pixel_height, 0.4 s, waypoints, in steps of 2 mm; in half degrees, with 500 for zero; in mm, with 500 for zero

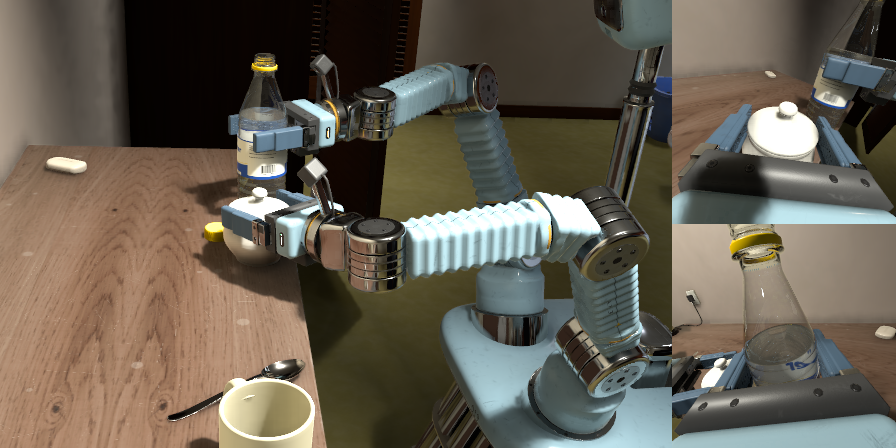R -102 391 1118, -85 2 -53, -53 0 85, 73. L -76 455 990, -69 11 72, 72 0 69, 85. Camera 1398, 3 43 90, 100 -7 0

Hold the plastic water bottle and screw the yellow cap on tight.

R295115515500500501494 L196181488500463501490
